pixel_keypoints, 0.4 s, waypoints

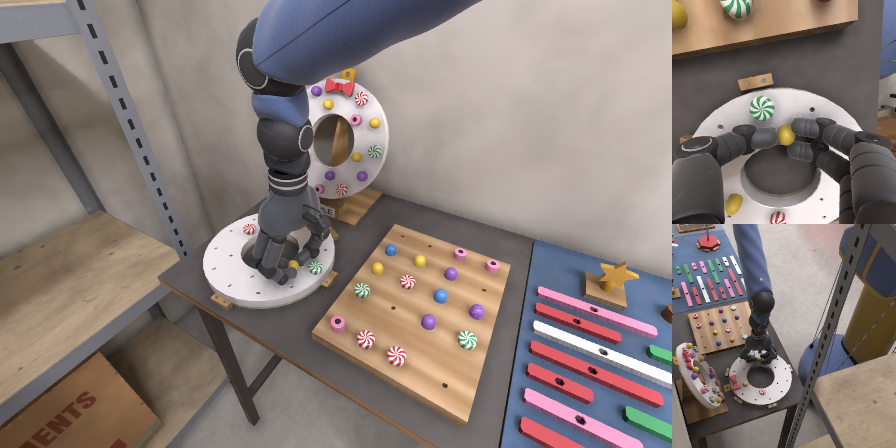R -79 83 602, -3 79 61, -72 40 -57, 12, tips 0 -19 157, 15 17 158, -15 15 158. Base. Camera 1263, -1 -78 -62

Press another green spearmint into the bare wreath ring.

R453473476465545484448561475t500496501i500504501m500506501 B500500500
